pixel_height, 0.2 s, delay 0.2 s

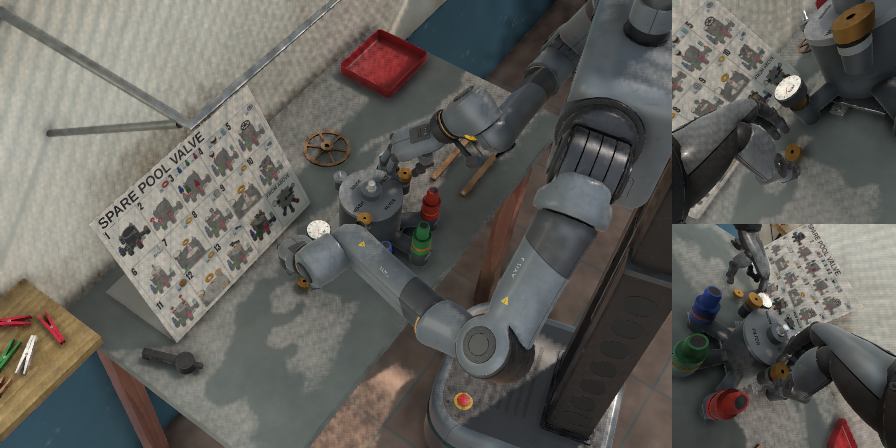R 144 1265 1061, -4 99 16, -100 -3 -5, 22, tips 16 27 123, 25 65 125, 6 64 124, -14 43 56. L -54 1363 884, 0 100 0, 47 0 -88, 49, tips 17 -14 123, 27 -79 125, 6 -79 125, -13 -41 66. Camera 1407, 0 80 59, 100 0 0

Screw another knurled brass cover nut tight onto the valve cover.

R403172141500537500485t502514497i499491498m500495498r500500500 L304273044500500500501t500500500i500499500m500499499r500500499
